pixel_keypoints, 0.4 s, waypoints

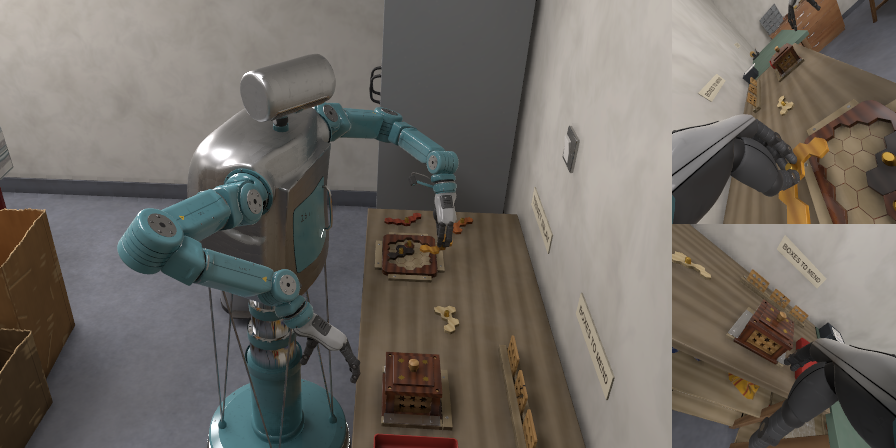R -15 307 1457, 0 85 53, 94 19 -30, 96, tips 15 -12 123, 21 106 124, 4 106 125. L 299 49 1922, 1 85 53, -13 -52 84, 7, tips 15 -33 124, 24 -54 125, 7 -55 125. Base. Camera 1136, 0 -85 -53

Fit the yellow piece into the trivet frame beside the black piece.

R492647500 L585481508582531506582537510t500498499i500501500m500500500 B500500500
